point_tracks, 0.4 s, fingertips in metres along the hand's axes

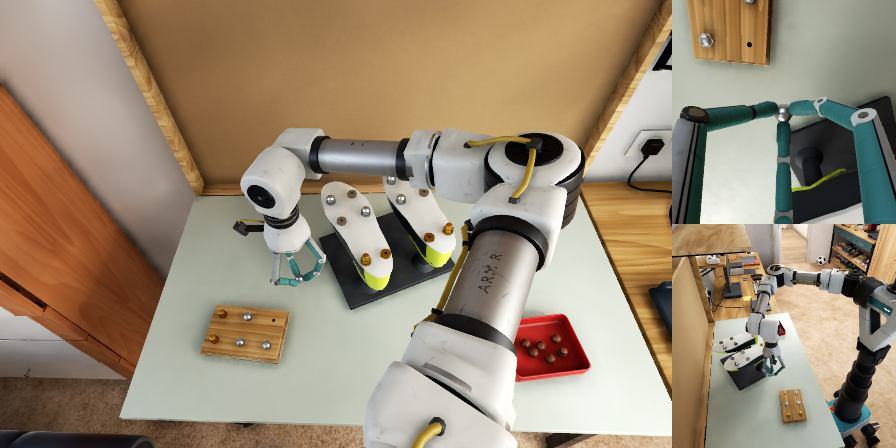R -78 111 840, 7 61 79, 54 -69 49, 14, tips 0 -14 199, 11 6 199, -12 6 199. Camera 852, -7 -61 -79
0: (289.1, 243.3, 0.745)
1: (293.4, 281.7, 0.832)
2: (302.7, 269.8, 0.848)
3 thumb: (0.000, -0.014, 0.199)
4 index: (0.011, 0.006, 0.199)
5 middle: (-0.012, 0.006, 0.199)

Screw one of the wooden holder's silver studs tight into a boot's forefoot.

0: (326.0, 195.6, 0.713)
1: (328.7, 238.7, 0.802)
2: (333.3, 231.5, 0.813)
3 thumb: (0.000, -0.009, 0.197)
4 index: (0.002, 0.002, 0.196)
5 middle: (-0.003, 0.002, 0.196)
